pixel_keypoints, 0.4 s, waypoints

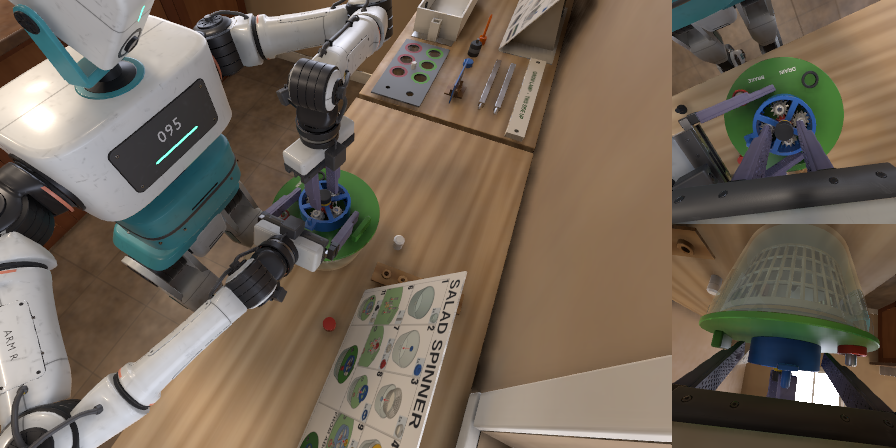R -25 -38 712, 41 -50 76, -90 -38 23, 128. L -25 -59 683, 1 51 86, 65 -66 38, 42. Base. Camera 745, -1 -51 -86

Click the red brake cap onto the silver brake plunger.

R454502425508472443461444431 L484396500 B500500500
